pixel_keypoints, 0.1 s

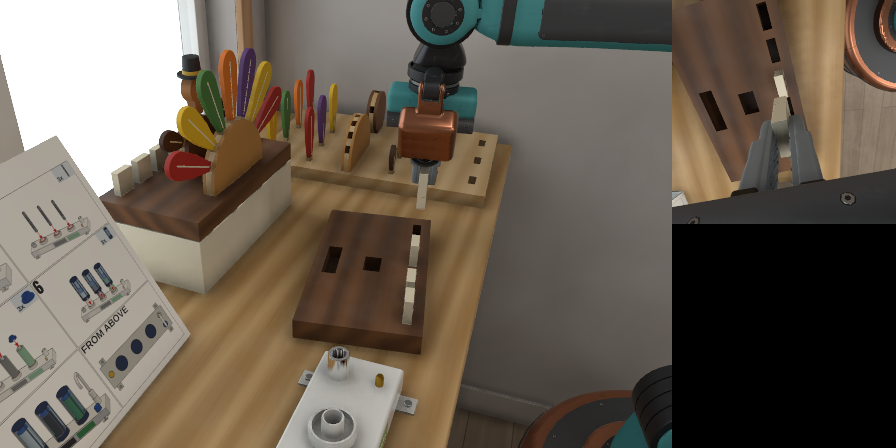R 122 -69 848, -2 85 52, 98 12 -15, 11. Base. Camera 554, 3 -86 -51

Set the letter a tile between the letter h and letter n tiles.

R590363495574483493588485495 B500500500
